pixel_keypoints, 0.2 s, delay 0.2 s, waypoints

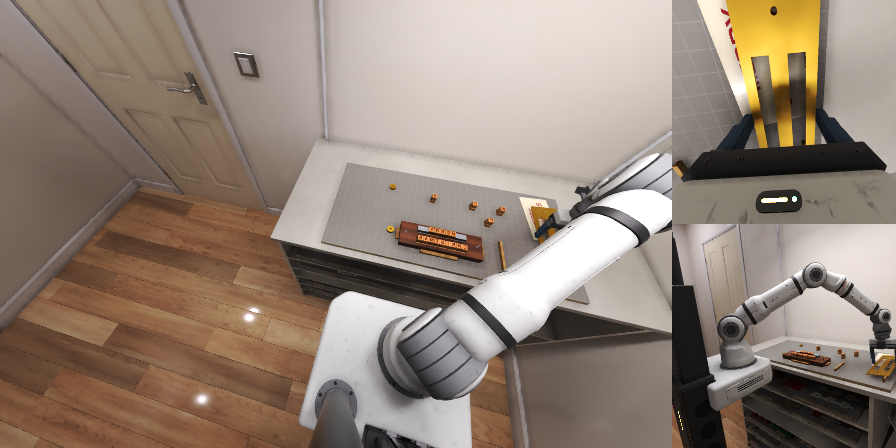R 768 43 785, 12 56 82, 96 15 -25, 90. Base. Camera 1574, 0 -54 -84

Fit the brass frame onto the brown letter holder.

R754473438707503445742510447
